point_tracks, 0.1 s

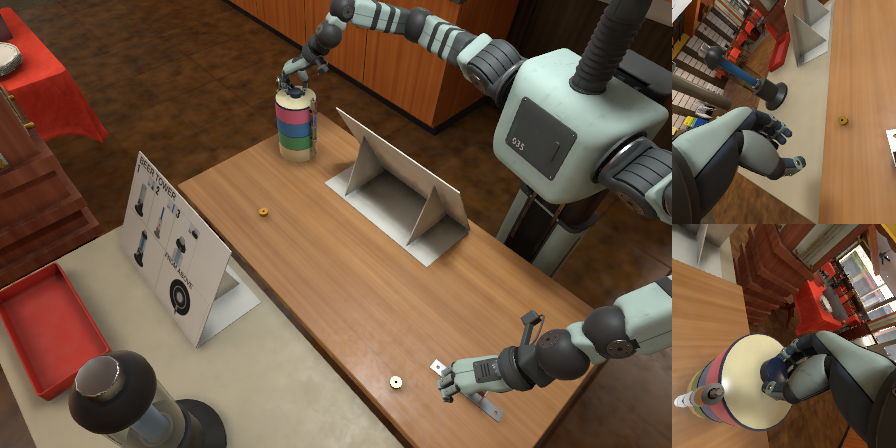R -121 -393 1288, -3 63 77, -99 -13 7, 29, tips 13 16 105, 18 58 106, 3 57 105, -10 51 102. L 219 283 763, -4 64 77, 100 5 1, 31, tips 13 -18 104, 18 -61 105, 3 -60 105, -11 -61 102. Base. Camera 979, 2 -63 -77
0: (292.1, 52.1, 1.195)
1: (302.1, 91.0, 1.287)
2: (286.0, 89.2, 1.290)
3: (0.013, 0.016, 0.105)
4: (0.018, 0.058, 0.106)
5: (0.003, 0.057, 0.105)
6: (-0.010, 0.051, 0.102)
10: (480.4, 357.5, 0.670)
11: (474.4, 385.3, 0.763)
12: (445.7, 384.1, 0.763)
13: (0.013, -0.018, 0.104)
14: (0.018, -0.061, 0.105)
15: (0.003, -0.060, 0.105)
16: (-0.011, -0.061, 0.102)
base: (0.000, 0.000, 0.000)

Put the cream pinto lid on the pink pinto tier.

0: (291.9, 52.3, 1.195)
1: (299.4, 90.9, 1.287)
2: (288.2, 89.6, 1.289)
3: (0.013, 0.026, 0.103)
4: (0.018, 0.053, 0.104)
5: (0.003, 0.053, 0.104)
10: (480.0, 357.3, 0.675)
11: (476.5, 384.5, 0.768)
12: (445.2, 384.3, 0.767)
13: (0.013, -0.014, 0.104)
14: (0.018, -0.064, 0.105)
15: (0.003, -0.064, 0.105)
16: (-0.011, -0.065, 0.102)
